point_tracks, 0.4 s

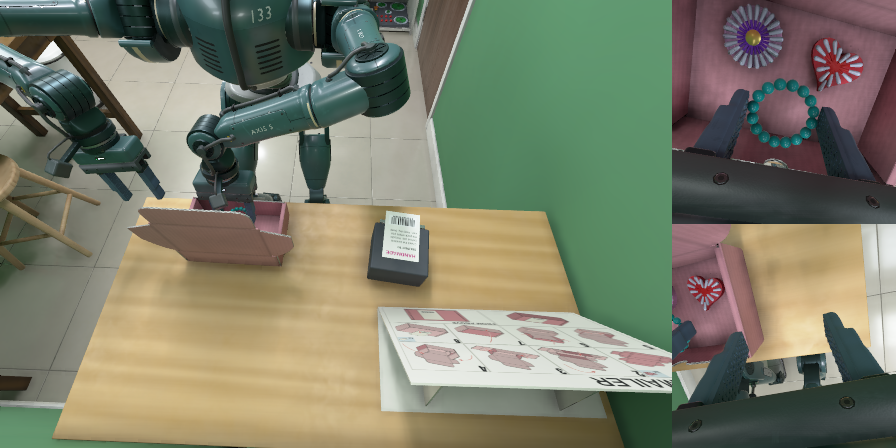R -402 -64 634, 11 65 75, -99 3 12, 65. L -224 -16 694, -2 65 76, -100 -5 2, 58. Base. Camera 670, 1 -48 -88
0: (101.4, 143.0, 0.544)
1: (159.8, 191.2, 0.629)
2: (122.3, 193.0, 0.639)
10: (222.1, 175.3, 0.603)
11: (218.9, 215.2, 0.694)
12: (253.1, 216.8, 0.693)
base: (0.000, 0.000, 0.000)

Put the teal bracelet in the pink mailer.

0: (101.4, 142.9, 0.544)
1: (159.8, 191.2, 0.629)
2: (122.3, 192.9, 0.639)
10: (229.1, 188.7, 0.643)
11: (226.2, 224.8, 0.735)
12: (256.3, 226.3, 0.733)
